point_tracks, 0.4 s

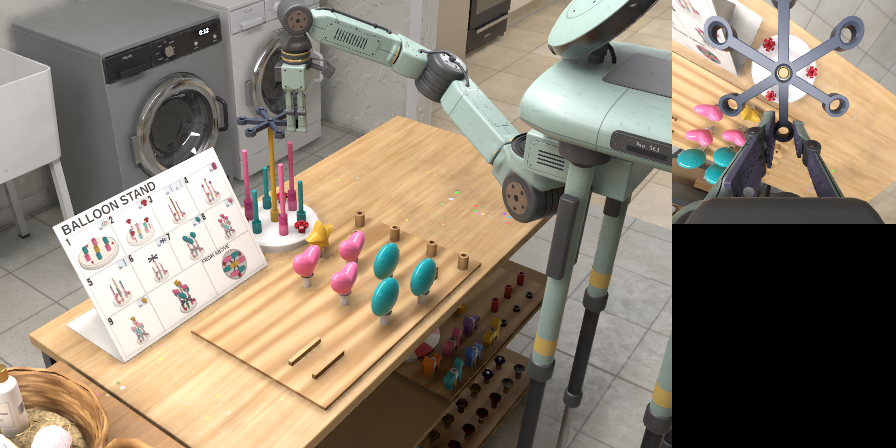R -86 -235 1790, 0 84 54, 14 -53 83, 22. Base. Camera 1068, -1 -84 -54
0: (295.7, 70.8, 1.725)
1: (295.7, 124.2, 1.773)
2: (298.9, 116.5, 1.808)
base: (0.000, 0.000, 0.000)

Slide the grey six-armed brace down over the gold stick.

0: (296.5, 95.8, 1.758)
1: (297.3, 145.6, 1.814)
2: (298.8, 141.7, 1.831)
